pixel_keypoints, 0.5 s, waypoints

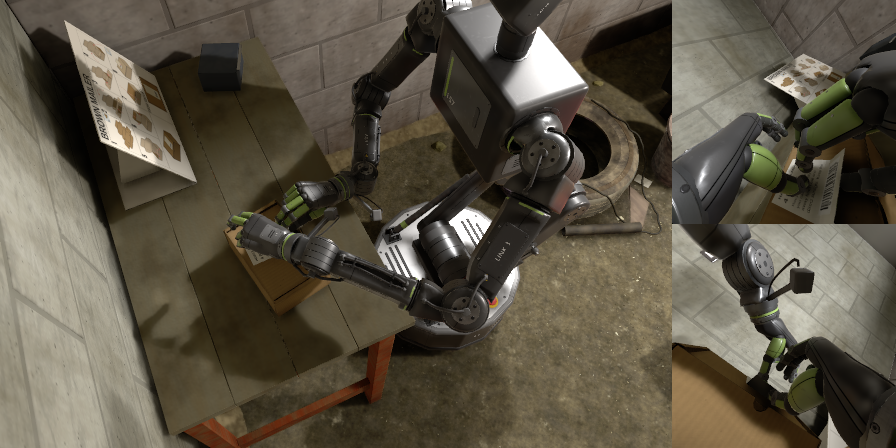R -113 3 1244, -77 62 16, -34 -19 -92, 30, tips 18 22 125, 24 67 125, 6 67 125, -10 41 66, -21 39 59. L -191 25 1235, -45 18 88, 76 60 26, 68, tips 25 -6 125, 24 -89 126, 6 -89 125, -10 -40 66, -22 -39 60. Base. Camera 1995, -2 -49 -87

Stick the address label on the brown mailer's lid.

R493448500456500496449496504t495510498i500500500m500500500r500500500l501500500 L434510513433543513398503511t475513495i500500500m500501500r500500500l500500500 B500500500
